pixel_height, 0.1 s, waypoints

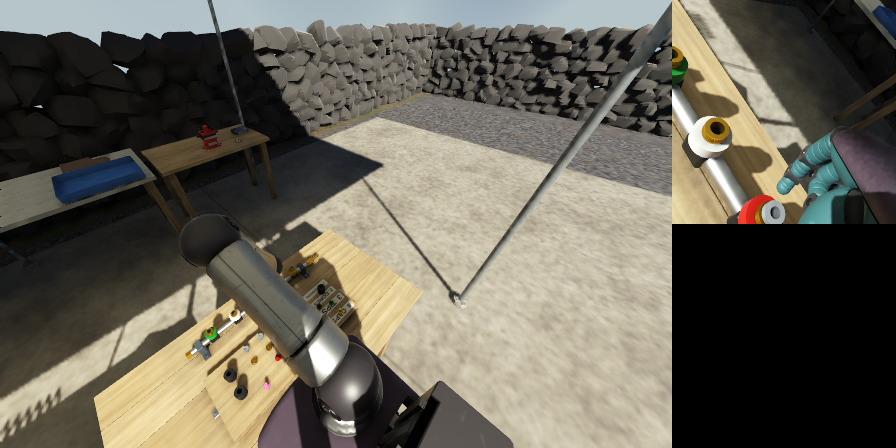R -328 817 470, 0 100 0, -96 0 29, 20, tips 16 22 124, 16 71 125, 6 44 67, -10 41 59, -22 40 54. Base. Camera 885, 0 68 74, 100 0 0

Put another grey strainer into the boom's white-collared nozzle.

R254315072500488500501t500499500i499500500m500499507r500498505l500500503 B499501500
